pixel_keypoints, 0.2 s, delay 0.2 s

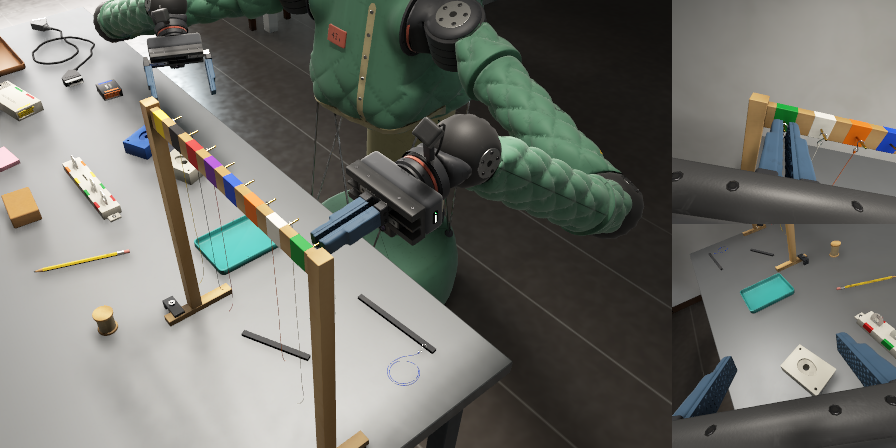R -319 -278 1374, 23 95 -21, -95 18 -25, 110. L -10 16 701, -78 50 -38, -62 -52 59, 5. Camera 1658, -1 -75 -66

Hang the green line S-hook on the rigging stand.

R338225500379295500317307500 L571441500480507504501534495
